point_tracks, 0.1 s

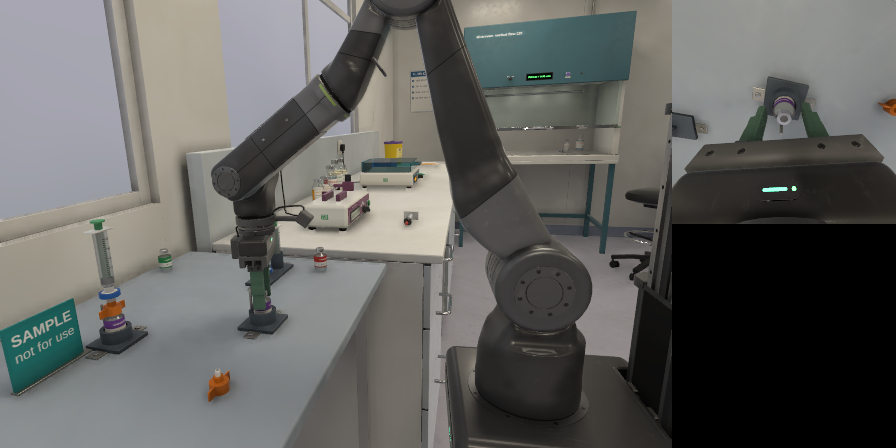R -135 132 767, 4 97 23, 1 23 -97, 49. Camera 355, -4 -97 -23
0: (256.1, 231.5, 0.739)
1: (264.3, 287.9, 0.801)
2: (258.0, 303.0, 0.733)

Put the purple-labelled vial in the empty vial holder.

0: (256.1, 231.4, 0.739)
1: (264.4, 287.3, 0.803)
2: (257.7, 303.5, 0.731)
